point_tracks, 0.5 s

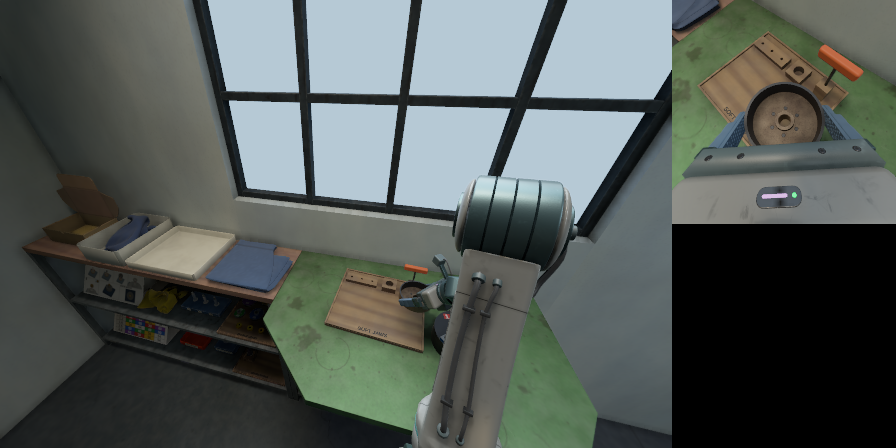R 250 220 760, -35 31 89, 85 -28 44, 104. Base. Camera 736, 0 -85 -53
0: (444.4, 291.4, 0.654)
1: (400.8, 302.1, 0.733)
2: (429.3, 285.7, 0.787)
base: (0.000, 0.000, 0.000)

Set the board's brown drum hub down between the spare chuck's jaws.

0: (494.6, 304.0, 0.589)
1: (443.3, 308.2, 0.685)
2: (475.1, 297.1, 0.717)
